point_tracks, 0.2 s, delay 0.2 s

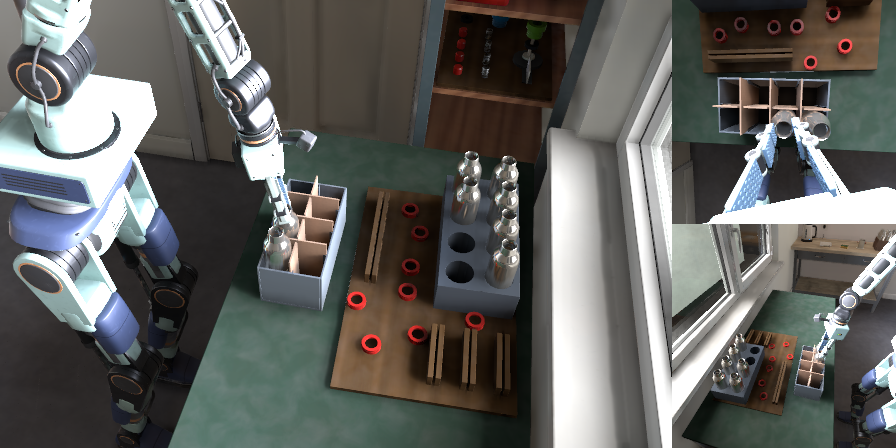R -100 -32 1255, 16 64 75, 9 75 -66, 29. Base. Camera 1101, 1 -66 -75
0: (266.1, 159.5, 1.165)
1: (280.9, 196.1, 1.271)
2: (281.9, 215.3, 1.239)
base: (0.000, 0.000, 0.000)

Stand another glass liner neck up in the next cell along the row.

0: (266.4, 159.1, 1.164)
1: (280.7, 192.4, 1.276)
2: (282.1, 218.3, 1.232)
